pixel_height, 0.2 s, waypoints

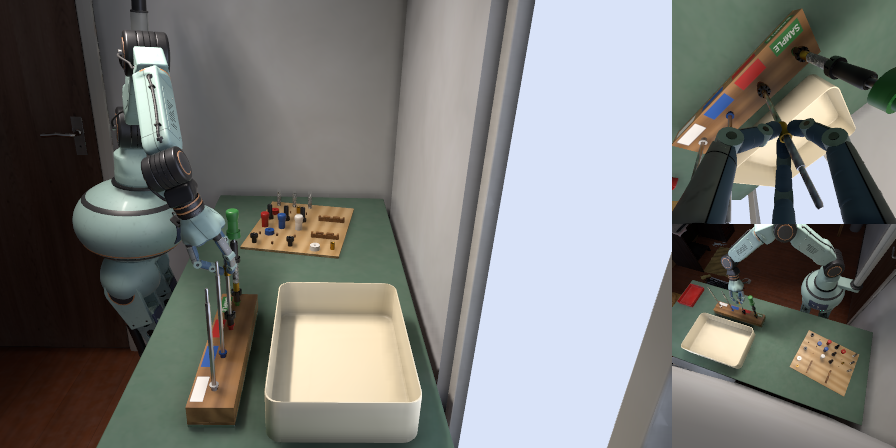R -224 562 1007, 37 92 14, 86 -40 33, 10, tips 0 -12 145, 12 6 146, -12 7 147. Base. Camera 776, 1 41 91, 100 -3 0

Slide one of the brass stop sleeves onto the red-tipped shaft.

R224274192504500489490t500504498i494497497m507495496
